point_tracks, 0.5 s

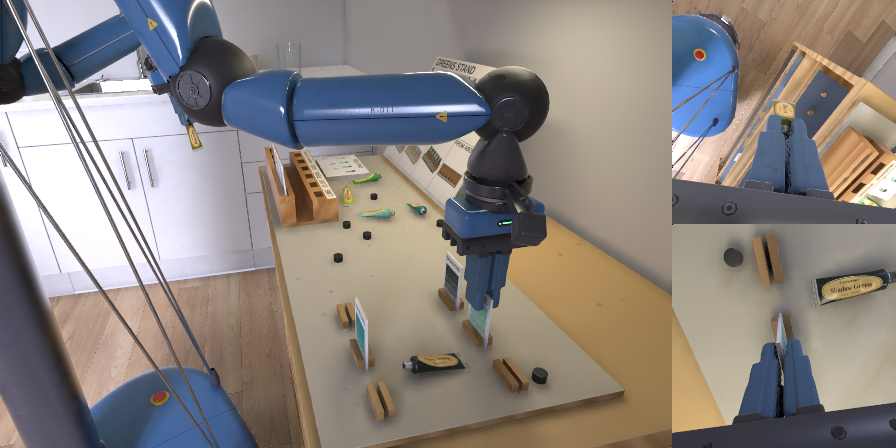R 176 85 540, 3 90 43, -98 12 -18, 8. L -358 -253 1083, 19 86 48, 81 -41 42, 8. Base. Camera 387, -3 -90 -43
0: (493.5, 201.8, 0.489)
1: (492.2, 292.2, 0.543)
2: (470.5, 295.7, 0.538)
10: (167.8, 67.0, 1.025)
11: (191.6, 116.2, 1.088)
12: (180.6, 119.8, 1.077)
base: (0.000, 0.000, 0.000)

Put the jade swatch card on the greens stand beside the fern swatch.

0: (493.0, 196.3, 0.487)
1: (488.7, 288.0, 0.541)
2: (473.3, 290.3, 0.537)
10: (167.7, 66.9, 1.025)
11: (190.0, 116.7, 1.087)
12: (182.1, 119.3, 1.078)
